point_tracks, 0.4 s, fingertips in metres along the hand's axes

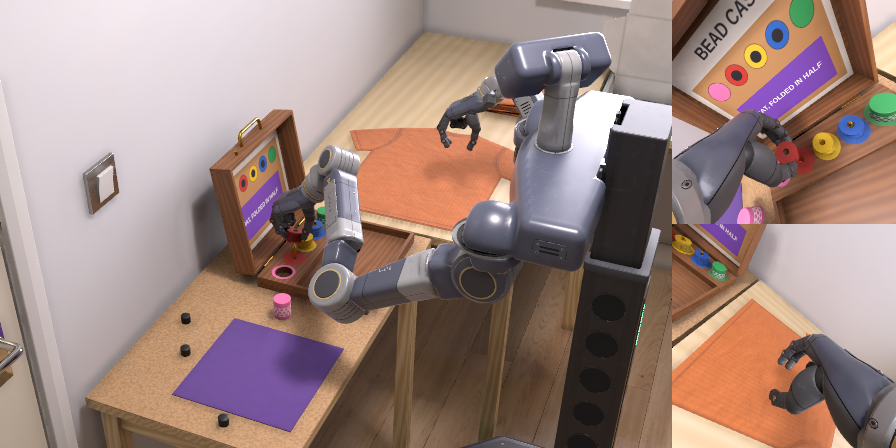R 300 -197 2341, 0 84 54, -92 -21 33, 40, tips 15 19 124, 24 74 125, 6 75 125, -10 40 66, -22 39 60. L -91 19 2114, 1 84 55, 92 21 -34, 25, tips 15 -25 124, 24 -65 125, 7 -66 126, -10 -42 56, -22 -42 51. Base. Camera 2030, 0 -84 -55
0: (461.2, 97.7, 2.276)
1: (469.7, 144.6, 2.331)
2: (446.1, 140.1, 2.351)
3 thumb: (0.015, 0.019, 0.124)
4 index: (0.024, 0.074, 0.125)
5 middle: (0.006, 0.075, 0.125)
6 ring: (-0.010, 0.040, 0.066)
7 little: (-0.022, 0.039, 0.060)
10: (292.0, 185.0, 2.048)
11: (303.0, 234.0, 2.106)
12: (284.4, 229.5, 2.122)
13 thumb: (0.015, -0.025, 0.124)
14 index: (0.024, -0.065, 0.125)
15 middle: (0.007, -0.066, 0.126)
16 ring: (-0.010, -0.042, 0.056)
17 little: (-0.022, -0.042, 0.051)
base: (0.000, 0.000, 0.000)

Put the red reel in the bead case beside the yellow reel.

0: (460.9, 97.9, 2.275)
1: (469.5, 144.8, 2.330)
2: (445.8, 140.3, 2.350)
6 ring: (-0.010, 0.040, 0.065)
7 little: (-0.021, 0.038, 0.060)
10: (292.1, 187.4, 2.052)
11: (300.2, 235.4, 2.113)
12: (287.8, 232.5, 2.123)
13 thumb: (0.016, -0.043, 0.120)
14 index: (0.023, -0.058, 0.123)
15 middle: (0.006, -0.056, 0.122)
16 ring: (-0.011, -0.042, 0.057)
17 little: (-0.021, -0.041, 0.051)
